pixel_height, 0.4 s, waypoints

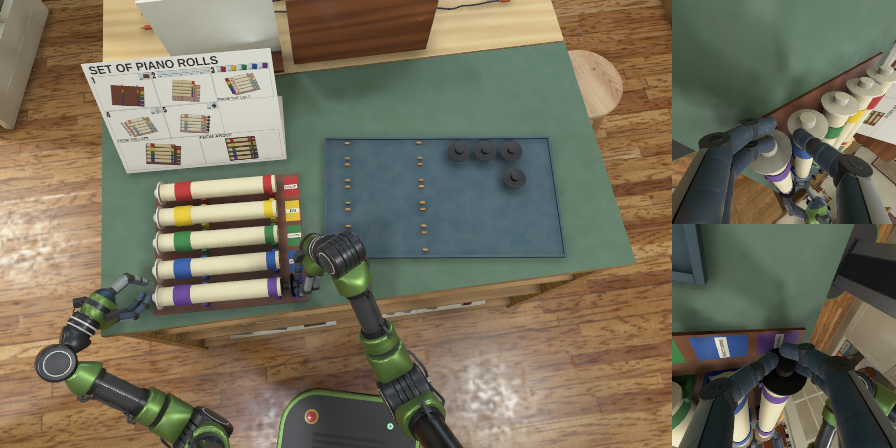R -89 1150 215, -32 88 -36, 34 -25 -91, 9, tips 0 -15 145, 12 4 144, -12 18 147. L -458 1144 193, 46 74 49, 9 -59 80, 18, tips 0 18 145, 12 -17 146, -12 -17 146. Base. Camera 1194, 0 95 30, 100 0 0

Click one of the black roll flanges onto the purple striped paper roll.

R298281043500500500491t500504498i500500500m500493497 L142289050500500500499t500499500i500500500m500500500 B500500500
